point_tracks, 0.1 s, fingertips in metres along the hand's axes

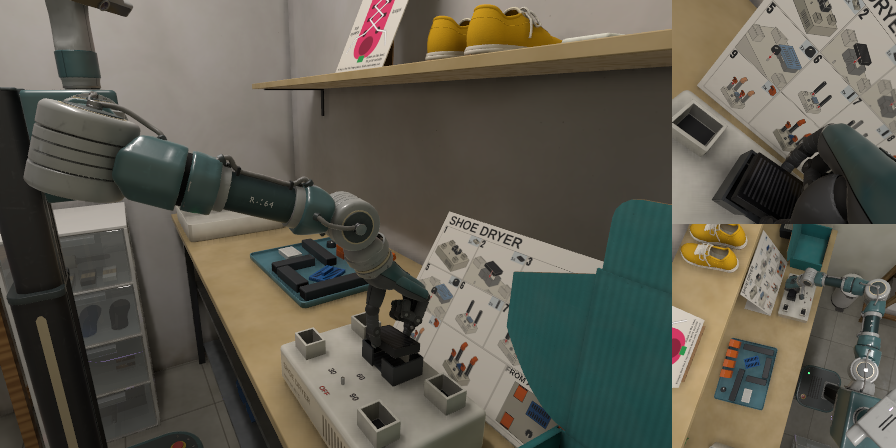R 90 180 652, -5 98 17, 87 -4 49, 28, tips 15 18 124, 15 77 125, 7 45 63, -10 43 56, -22 42 51. Base. Camera 497, -1 -96 -30
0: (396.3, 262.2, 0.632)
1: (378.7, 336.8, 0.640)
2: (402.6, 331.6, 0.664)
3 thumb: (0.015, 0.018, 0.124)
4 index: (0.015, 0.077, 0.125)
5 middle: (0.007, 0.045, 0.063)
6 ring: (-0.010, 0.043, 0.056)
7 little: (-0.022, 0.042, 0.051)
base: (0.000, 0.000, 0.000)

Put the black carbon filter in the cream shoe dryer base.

0: (396.4, 264.6, 0.633)
1: (382.8, 338.1, 0.645)
2: (399.1, 334.4, 0.662)
3 thumb: (0.016, 0.037, 0.121)
4 index: (0.017, 0.057, 0.121)
7 little: (-0.021, 0.042, 0.051)
